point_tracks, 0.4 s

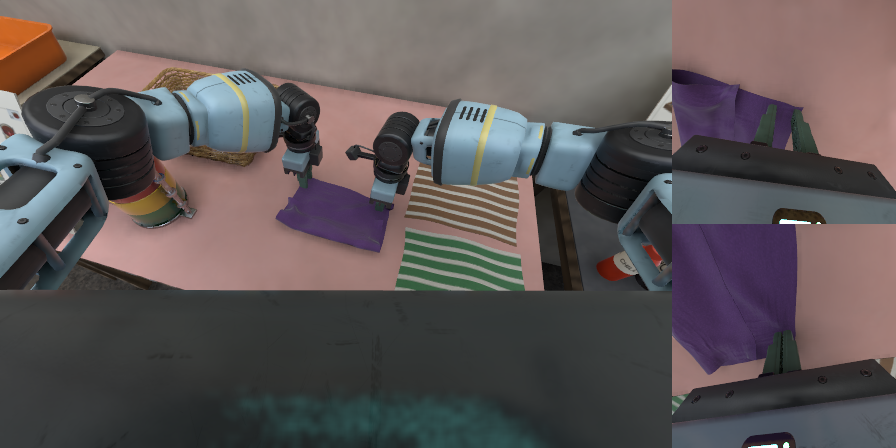R 108 -47 649, 0 50 87, 30 -83 48, 1. L -78 -117 684, -1 50 87, 30 -83 48, 22. Base. Head 0 60. Camera 1353, 0 -50 -87
0: (387.7, 171.4, 0.545)
1: (378.1, 207.4, 0.644)
2: (380.0, 200.6, 0.654)
10: (299.8, 142.6, 0.580)
11: (307.6, 172.0, 0.694)
12: (301.9, 184.1, 0.674)
base: (0.000, 0.000, 0.000)
head: (0.002, 1.048)

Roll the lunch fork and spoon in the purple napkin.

0: (387.6, 171.7, 0.546)
1: (378.0, 207.9, 0.644)
2: (380.1, 200.6, 0.655)
10: (298.7, 146.2, 0.578)
11: (307.4, 173.8, 0.694)
12: (300.3, 188.8, 0.669)
